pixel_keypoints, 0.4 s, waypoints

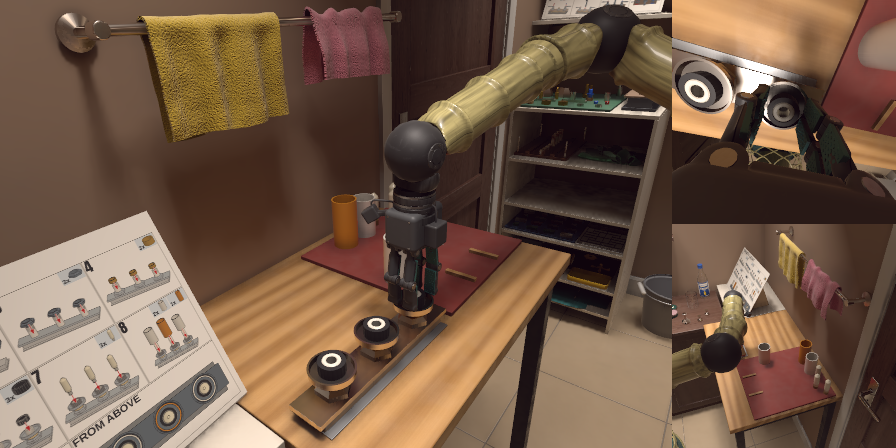R 127 106 719, 6 91 41, 68 -34 64, 47. Camera 1315, -6 -91 -41

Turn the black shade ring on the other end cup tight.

R576496500577606502575584499
